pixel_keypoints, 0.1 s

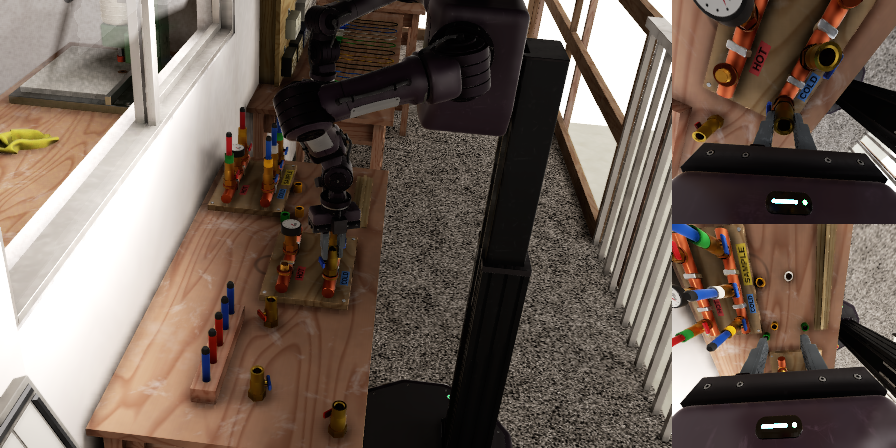R -43 -267 2079, -6 86 51, 99 10 -5, 46. L -9 67 1796, -6 86 51, 95 -11 29, 25. Base. Camera 1097, 6 -86 -51

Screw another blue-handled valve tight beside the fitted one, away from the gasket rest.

R485289500471350500495353500 L498475501499542496491540505 B500500500
